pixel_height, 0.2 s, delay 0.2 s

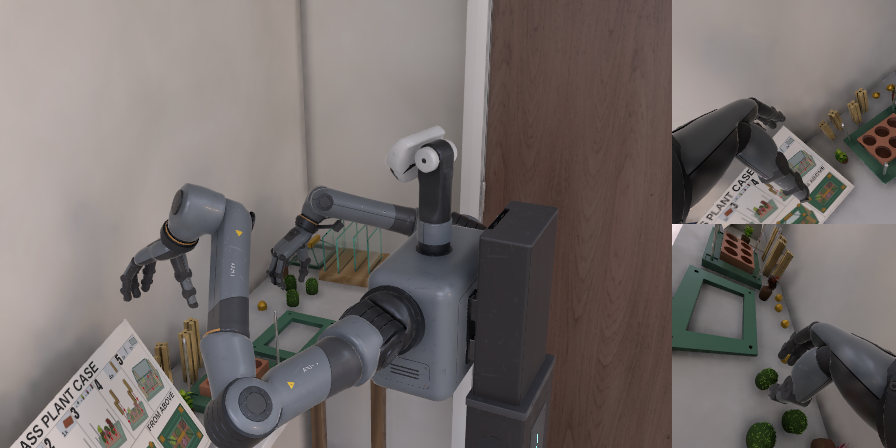R -140 944 1857, -1 100 0, -85 -1 -53, 42, tips 17 18 124, 26 76 125, 6 76 124, -13 41 67. L -327 684 1298, 0 100 0, 88 0 -47, 96, tips 17 13 122, 29 -106 123, 6 -107 125, -18 -107 121. Camera 1015, -1 39 92, 100 3 0

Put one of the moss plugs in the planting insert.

R291290039500500499501t500500500i500500500m500500500r500500500 L165294332
